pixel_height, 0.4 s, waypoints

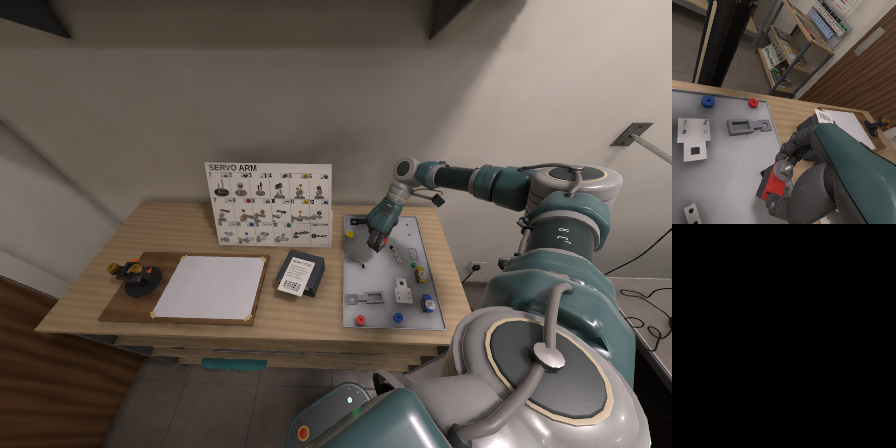R 139 572 409, -2 100 -3, -69 -4 -73, 36, tips 15 22 124, 24 72 125, 6 72 125, -10 43 56, -22 42 51. Base. Head -29 50. Camera 701, 0 77 64, 100 0 0

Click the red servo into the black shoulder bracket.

R357241144500545501485t501516497i499492499m500493498r500500500l501499501 B500500500 E500500
